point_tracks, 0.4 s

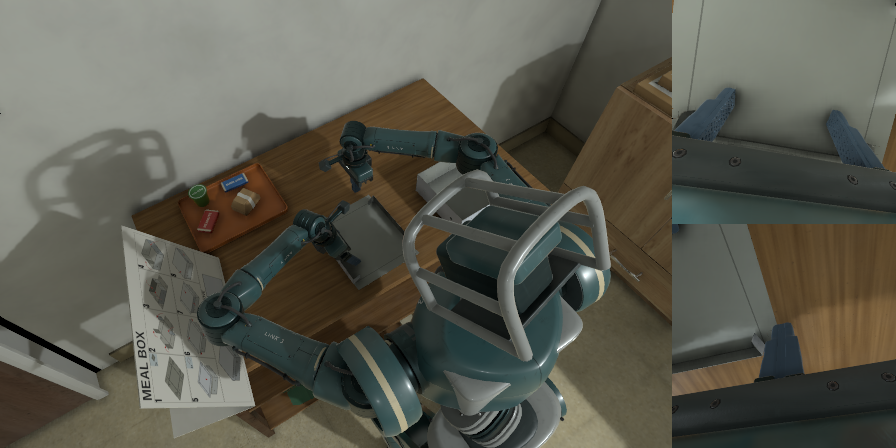R 58 -107 1291, 7 54 84, -51 -70 50, 0. L 26 63 1227, 43 30 85, 52 69 -50, 100. Base. Camera 1075, -8 -55 -83
0: (353.7, 158.8, 1.190)
1: (356.9, 188.5, 1.286)
2: (353.3, 183.9, 1.296)
10: (324.8, 233.8, 1.124)
11: (356.1, 261.7, 1.197)
12: (333.1, 230.5, 1.257)
base: (0.000, 0.000, 0.000)

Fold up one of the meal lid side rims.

0: (384.4, 171.4, 1.145)
1: (385.5, 201.3, 1.240)
2: (381.4, 196.5, 1.250)
10: (325.3, 235.3, 1.129)
11: (356.4, 263.6, 1.201)
12: (333.7, 232.4, 1.262)
